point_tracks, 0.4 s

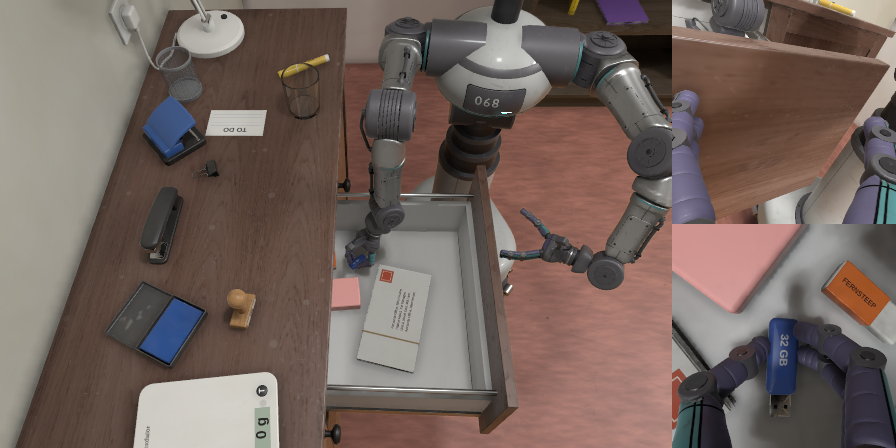R 45 85 1149, -34 67 66, -71 -64 29, 12, tips 0 -12 95, 8 10 96, -8 11 96. L 353 19 1004, -84 -39 37, 49 -83 26, 83, tips 0 50 96, 8 -49 97, -8 -49 97. Camera 1054, -5 -53 -85
0: (375.6, 225.1, 1.069)
1: (359.9, 265.2, 1.144)
2: (349.8, 256.0, 1.153)
3: (0.000, -0.012, 0.095)
4: (0.008, 0.010, 0.096)
5: (-0.008, 0.011, 0.096)
10: (576.3, 257.5, 0.959)
11: (524.6, 210.9, 1.017)
12: (503.5, 254.6, 0.990)
13: (0.000, 0.050, 0.096)
14: (0.008, -0.049, 0.097)
15: (-0.008, -0.049, 0.097)

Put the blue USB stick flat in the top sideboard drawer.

0: (374.5, 231.8, 1.090)
1: (359.3, 270.9, 1.165)
2: (348.9, 261.0, 1.175)
3: (0.000, -0.013, 0.095)
4: (0.008, 0.012, 0.096)
5: (-0.008, 0.012, 0.096)
10: (576.3, 257.4, 0.959)
11: (524.6, 210.8, 1.017)
12: (503.5, 254.5, 0.990)
